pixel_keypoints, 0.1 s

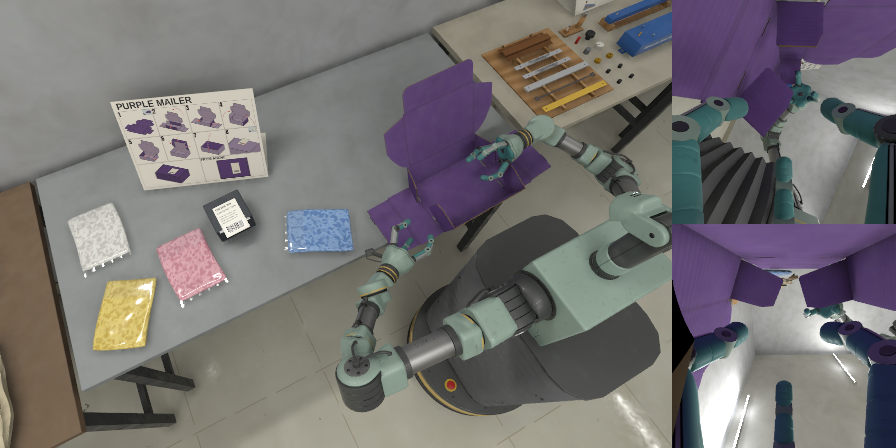R 454 -190 1275, -87 49 -7, 35 50 -79, 72, tips 0 -44 147, 38 22 147, -38 22 147. L 234 31 1182, 56 -65 51, -59 -75 -30, 73, tips 0 45 146, 38 -22 147, -39 -22 147. Base. Camera 1978, 0 -43 -90

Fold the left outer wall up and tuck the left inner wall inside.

R672383501631400503651419497t500500500i500500500m499500500 L557538501571482502584515502t500500501i500500500m500500500 B500500500
